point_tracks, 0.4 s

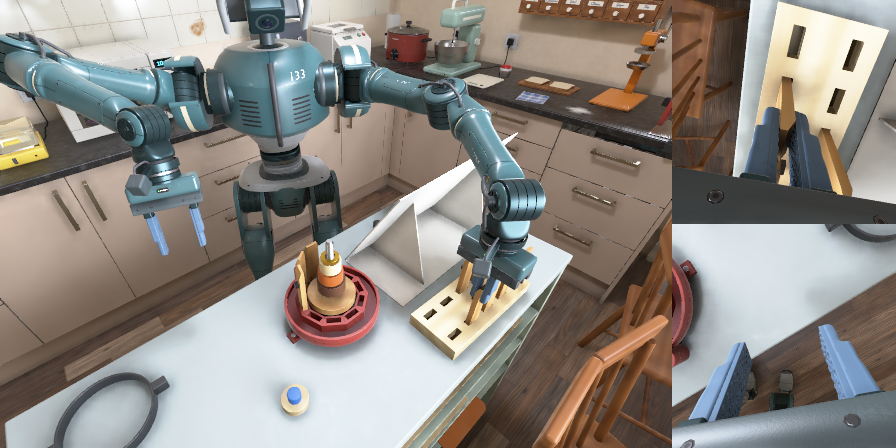R -280 35 627, 13 92 37, -93 24 -26, 55. L 269 128 636, 2 78 62, -61 -48 63, 10. Base. Camera 617, -2 -78 -63
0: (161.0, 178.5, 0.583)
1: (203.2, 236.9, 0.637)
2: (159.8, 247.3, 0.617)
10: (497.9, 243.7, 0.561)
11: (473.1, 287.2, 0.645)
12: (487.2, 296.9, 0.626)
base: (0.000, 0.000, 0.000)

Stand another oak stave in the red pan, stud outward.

10: (499.6, 239.3, 0.555)
11: (476.5, 285.2, 0.636)
12: (486.1, 291.7, 0.623)
